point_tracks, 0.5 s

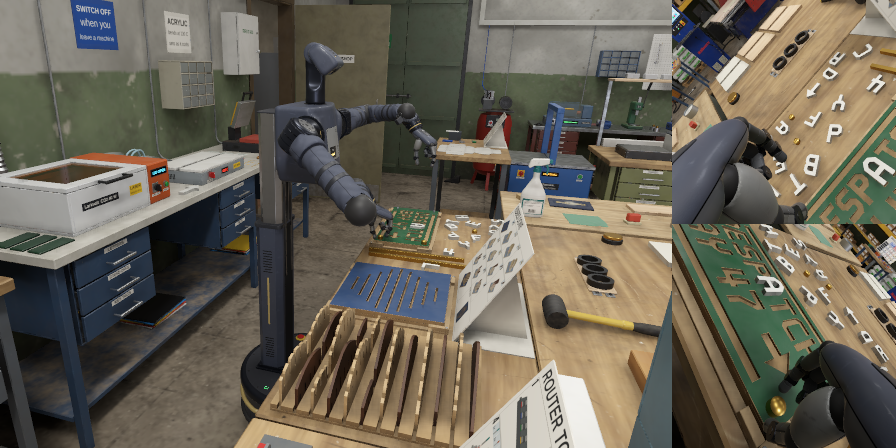R 170 40 1790, 1 94 33, 96 -11 27, 18, tips 16 23 125, 15 69 125, 7 43 74, -10 40 66, -22 39 60. L 363 -251 1938, -2 95 32, -83 -20 53, 31, tips 15 -15 125, 15 -79 126, 6 -44 74, -10 -40 66, -22 -39 60. Base. Camera 653, 2 -95 -32
0: (380.4, 203.3, 1.750)
1: (375.2, 234.2, 1.785)
2: (384.5, 233.1, 1.795)
3: (0.016, 0.023, 0.125)
4: (0.015, 0.069, 0.125)
5: (0.007, 0.043, 0.074)
6: (-0.010, 0.040, 0.066)
7: (-0.022, 0.039, 0.060)
10: (426.0, 132.1, 1.900)
11: (417.9, 160.9, 1.952)
12: (429.4, 162.5, 1.925)
13: (0.015, -0.015, 0.125)
14: (0.015, -0.079, 0.126)
15: (0.006, -0.044, 0.074)
16: (-0.010, -0.040, 0.066)
17: (-0.022, -0.039, 0.060)
base: (0.000, 0.000, 0.000)

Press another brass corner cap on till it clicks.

0: (380.4, 203.6, 1.750)
1: (376.4, 234.4, 1.787)
2: (383.3, 233.5, 1.794)
3: (0.015, 0.031, 0.125)
4: (0.015, 0.063, 0.125)
7: (-0.021, 0.039, 0.059)
10: (426.1, 132.2, 1.900)
11: (417.9, 160.9, 1.951)
12: (429.5, 162.5, 1.925)
17: (-0.021, -0.039, 0.060)
